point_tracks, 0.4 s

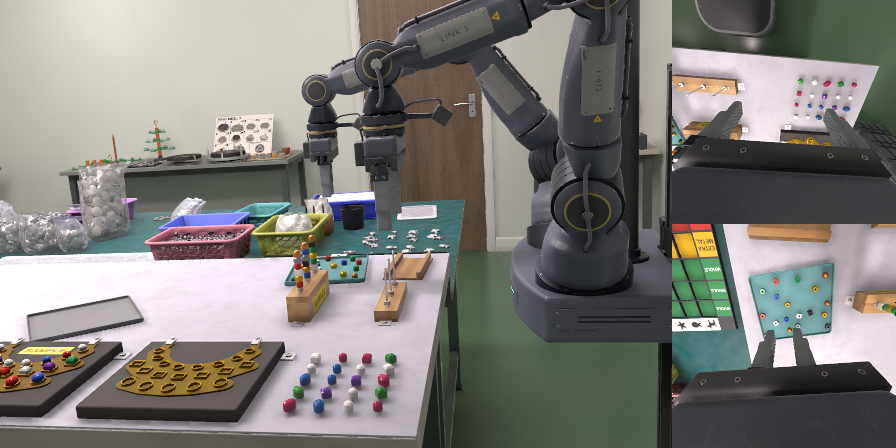R -18 -74 1606, 8 97 21, -14 22 -96, 23. L 82 -16 1091, 8 97 21, -20 22 -95, 110. Base. Camera 1297, -8 -97 -21
0: (322.3, 136.3, 1.580)
1: (328.2, 188.2, 1.626)
2: (325.3, 191.6, 1.585)
10: (383.6, 134.0, 1.066)
11: (382.9, 222.1, 1.029)
12: (394.2, 204.5, 1.153)
base: (0.000, 0.000, 0.000)

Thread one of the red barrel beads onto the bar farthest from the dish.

0: (324.6, 140.9, 1.582)
1: (330.4, 192.6, 1.628)
2: (327.6, 196.0, 1.586)
10: (383.8, 133.9, 1.066)
11: (383.0, 222.1, 1.028)
12: (394.3, 204.4, 1.152)
